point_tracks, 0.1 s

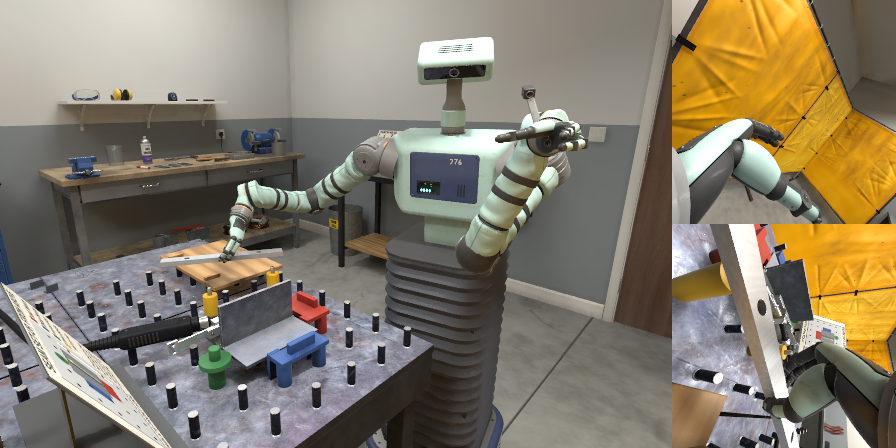R -317 91 1157, -55 83 8, 27 27 -92, 25, tips 14 20 104, 18 57 105, 3 57 106. L 279 -121 581, -86 22 -46, -50 -19 85, 81, tips 13 10 103, 18 -89 104, 3 -89 105. Base. Camera 1313, -1 -96 -28
0: (245.8, 220.0, 1.148)
1: (223.0, 252.5, 1.178)
2: (223.3, 257.9, 1.137)
3: (0.014, 0.020, 0.104)
4: (0.018, 0.057, 0.105)
5: (0.003, 0.057, 0.106)
10: (580.0, 128.2, 0.636)
11: (500.8, 137.6, 0.624)
12: (565.0, 138.7, 0.539)
13: (0.013, 0.010, 0.103)
14: (0.018, -0.089, 0.104)
15: (0.003, -0.089, 0.105)
base: (0.000, 0.000, 0.000)

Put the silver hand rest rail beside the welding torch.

0: (250.9, 218.6, 1.136)
1: (227.4, 253.8, 1.148)
2: (229.5, 257.1, 1.122)
3: (0.014, 0.038, 0.099)
4: (0.017, 0.045, 0.102)
5: (0.004, 0.049, 0.103)
10: (580.1, 128.2, 0.636)
11: (501.0, 137.5, 0.624)
12: (565.1, 138.6, 0.539)
